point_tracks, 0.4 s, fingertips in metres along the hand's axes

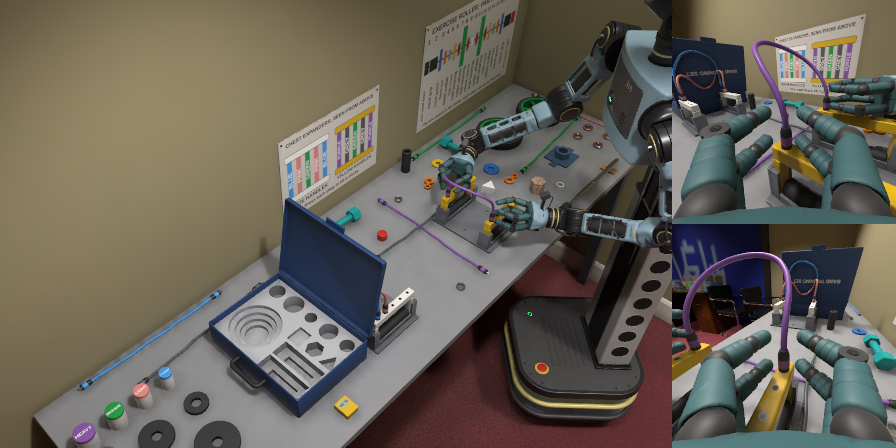R 351 -123 2043, -44 65 -62, -90 -30 31, 26, tips 18 -21 131, 19 21 131, -19 21 131, -19 -21 131. L 478 -34 1948, -99 -12 5, 12 -63 77, 25, tips 19 20 131, 19 -21 131, -19 -21 131, -19 20 131. Base. Camera 1447, 0 -73 -68
0: (462.2, 159.8, 2.118)
1: (456.9, 185.0, 2.036)
2: (442.7, 180.8, 2.051)
3 thumb: (0.018, -0.021, 0.131)
4 index: (0.019, 0.021, 0.131)
5 middle: (-0.019, 0.021, 0.131)
6 ring: (-0.019, -0.021, 0.131)
10: (540.4, 216.1, 1.941)
11: (498.3, 206.6, 1.965)
12: (499.4, 216.1, 1.931)
13 thumb: (0.019, 0.020, 0.131)
14 index: (0.019, -0.021, 0.131)
15 middle: (-0.019, -0.021, 0.131)
16 ring: (-0.019, 0.020, 0.131)
base: (0.000, 0.000, 0.000)

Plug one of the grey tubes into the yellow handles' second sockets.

0: (467.8, 149.0, 2.134)
1: (461.5, 174.2, 2.057)
2: (450.9, 171.2, 2.067)
3 thumb: (0.018, -0.018, 0.131)
4 index: (0.019, 0.018, 0.131)
5 middle: (-0.019, 0.017, 0.131)
6 ring: (-0.019, -0.018, 0.131)
10: (552.7, 219.9, 1.914)
11: (510.1, 209.6, 1.948)
12: (510.4, 217.9, 1.912)
14 index: (0.019, -0.020, 0.131)
